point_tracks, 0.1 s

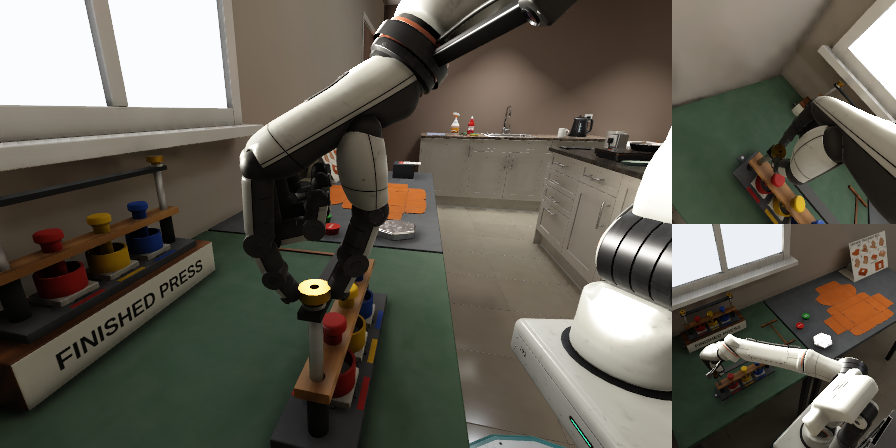R -21 53 299, 0 94 33, -100 3 -9, 8, tips 21 45 176, 23 88 178, 10 61 96, -14 58 85, -30 57 76. Base. Camera 337, 0 -95 -33
0: (309.3, 146.7, 0.259)
1: (328.0, 279.8, 0.301)
2: (297.0, 281.2, 0.298)
3: (0.021, 0.045, 0.176)
4: (0.023, 0.088, 0.178)
5: (0.010, 0.061, 0.096)
6: (-0.014, 0.058, 0.085)
7: (-0.030, 0.057, 0.076)
base: (0.000, 0.000, 0.000)

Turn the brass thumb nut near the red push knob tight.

0: (309.0, 145.1, 0.257)
1: (322.8, 279.9, 0.298)
2: (300.7, 280.1, 0.297)
3: (0.024, 0.073, 0.166)
4: (0.027, 0.060, 0.166)
5: (0.010, 0.061, 0.092)
6: (-0.014, 0.058, 0.082)
7: (-0.030, 0.058, 0.073)
